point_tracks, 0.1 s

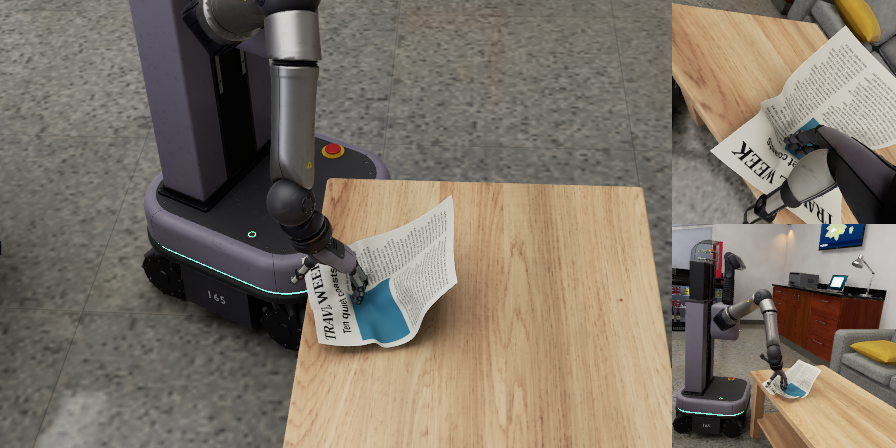R -16 95 1755, -25 69 68, 97 16 20, 81, tips 13 -11 103, 17 89 104, 3 89 106, -11 90 102. Camera 1699, -5 -74 -67
0: (344.7, 231.3, 1.673)
1: (293.5, 278.9, 1.745)
2: (355.7, 288.2, 1.765)
3: (0.013, -0.011, 0.103)
4: (0.017, 0.089, 0.104)
5: (0.003, 0.089, 0.106)
6: (-0.011, 0.090, 0.102)

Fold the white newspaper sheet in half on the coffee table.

0: (345.3, 224.2, 1.663)
1: (293.7, 272.2, 1.734)
2: (356.2, 281.8, 1.755)
6: (-0.010, 0.090, 0.102)
